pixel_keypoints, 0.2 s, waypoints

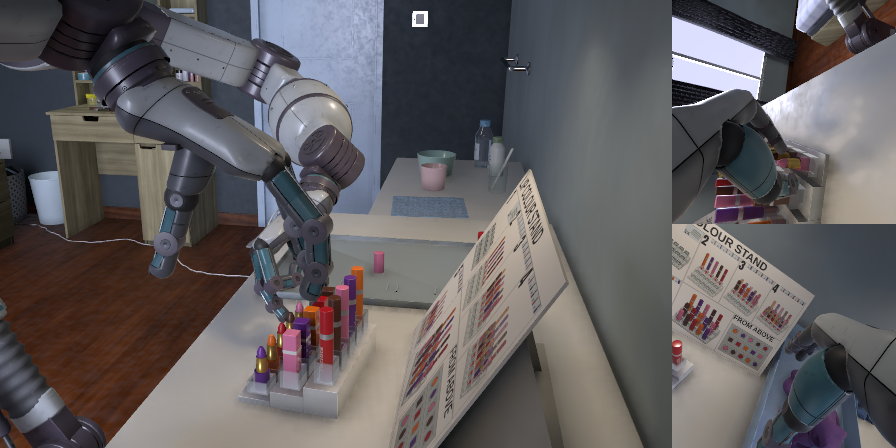R -88 38 587, 0 96 29, 97 7 -22, 119, tips 21 -14 152, 30 130 154, 6 130 155. L -55 119 970, 27 93 -25, 84 -10 53, 19, tips 21 -31 153, 23 -85 155, 9 -54 92. Base. Camera 462, 0 -96 -30

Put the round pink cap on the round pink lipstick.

R394361500329553500476572500t500500500i500500500 L444474501474584498454589501t500501500i500500500m500500499 B500500500
